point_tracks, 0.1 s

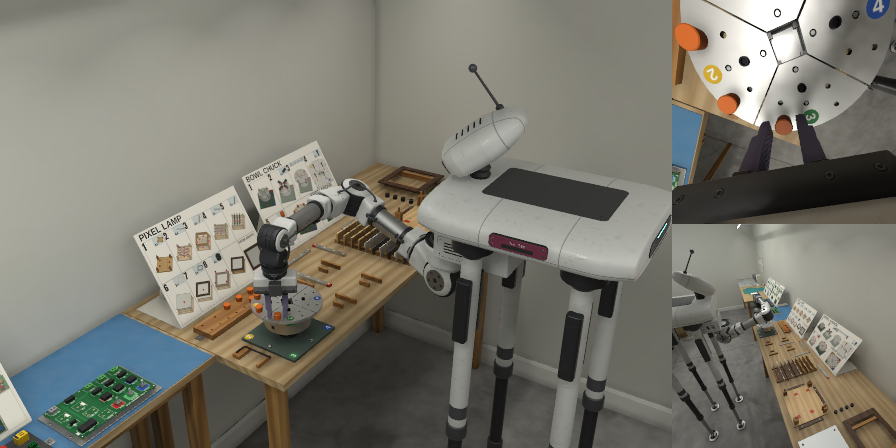R -156 236 1936, 2 90 44, 100 -3 3, 30. Base. Camera 2063, -2 -89 -45
0: (274.0, 272.6, 1.882)
1: (267.1, 312.1, 1.935)
2: (285.8, 311.4, 1.936)
base: (0.000, 0.000, 0.000)

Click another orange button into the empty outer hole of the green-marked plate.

0: (273.4, 266.3, 1.876)
1: (266.5, 306.1, 1.928)
2: (285.3, 305.3, 1.930)
